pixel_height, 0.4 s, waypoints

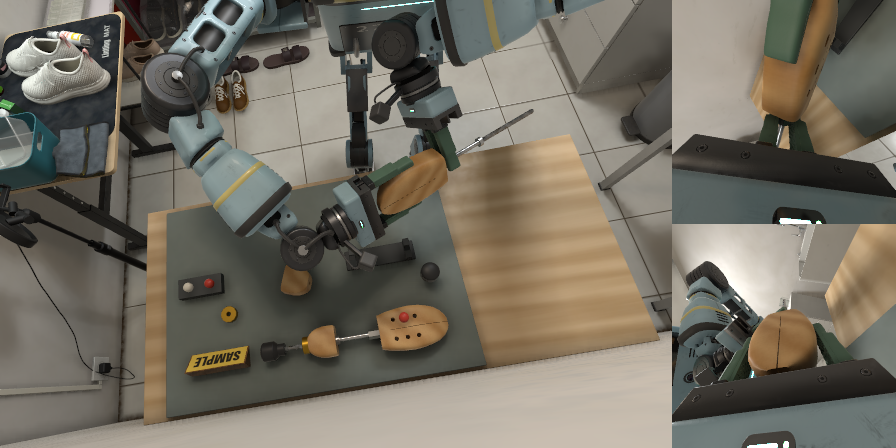R 60 604 295, 86 0 51, 21 91 -35, 77. L 128 605 333, 38 66 -64, -33 75 57, 15. Base. Camera 787, -10 93 35, 99 10 0

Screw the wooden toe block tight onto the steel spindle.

R407183182548500529490 L447160183494501497485 B500500500
